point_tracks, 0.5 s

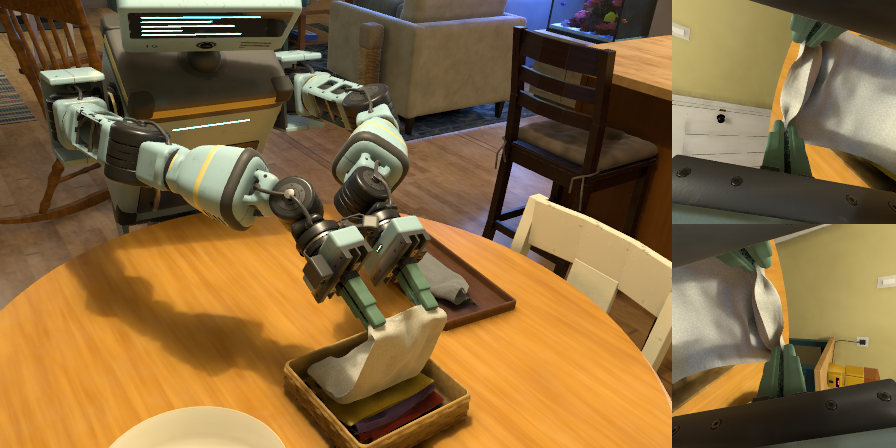R 51 131 892, 52 76 -40, 37 -62 -69, 2. L 130 116 952, 43 78 -47, -38 62 68, 3. Base. Camera 717, 5 -88 -47
0: (326.7, 251.1, 0.940)
1: (369.1, 324.2, 0.900)
2: (376.0, 315.6, 0.885)
10: (386.8, 238.1, 1.008)
11: (421.5, 308.0, 0.960)
12: (429.1, 299.5, 0.945)
base: (0.000, 0.000, 0.000)

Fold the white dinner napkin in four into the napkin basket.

0: (329.4, 266.6, 0.942)
1: (374.0, 338.3, 0.898)
2: (380.6, 328.8, 0.882)
10: (389.6, 251.9, 1.011)
11: (426.9, 320.3, 0.958)
12: (434.2, 311.0, 0.943)
